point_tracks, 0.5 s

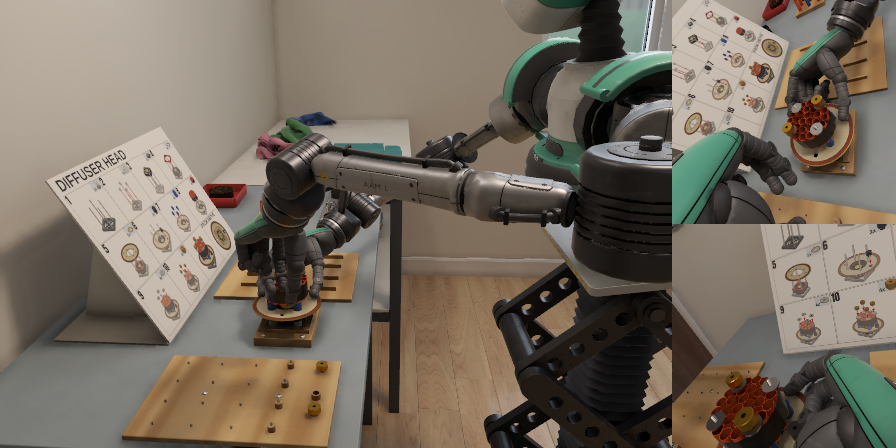R -77 108 937, -7 77 -64, -100 -2 9, 47, tips 17 5 124, 15 90 125, 6 44 74, -10 40 66, -21 39 59. L -71 89 781, 2 94 33, 50 28 -82, 28, tips 15 -25 124, 24 -68 125, 6 -68 125, -10 -40 66, -21 -39 59. Base. Camera 1296, -2 -94 -34
0: (296.3, 231.9, 1.013)
1: (308.0, 290.2, 0.934)
2: (267.4, 288.8, 0.940)
3: (0.017, 0.005, 0.124)
4: (0.015, 0.090, 0.125)
5: (0.006, 0.044, 0.074)
6: (-0.010, 0.040, 0.066)
7: (-0.021, 0.039, 0.059)
10: (277.3, 203.9, 0.741)
11: (290.2, 295.2, 0.762)
12: (275.0, 282.0, 0.801)
13: (0.015, -0.025, 0.124)
14: (0.024, -0.068, 0.125)
15: (0.006, -0.068, 0.125)
16: (-0.010, -0.040, 0.066)
17: (-0.021, -0.039, 0.059)
base: (0.000, 0.000, 0.000)

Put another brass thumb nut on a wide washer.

0: (296.0, 233.8, 1.015)
1: (307.9, 292.2, 0.936)
2: (267.7, 291.1, 0.942)
3: (0.016, 0.005, 0.124)
4: (0.013, 0.088, 0.125)
10: (300.9, 259.4, 0.655)
11: (325.9, 352.0, 0.692)
12: (286.9, 349.5, 0.700)
16: (-0.010, -0.041, 0.066)
17: (-0.021, -0.040, 0.059)
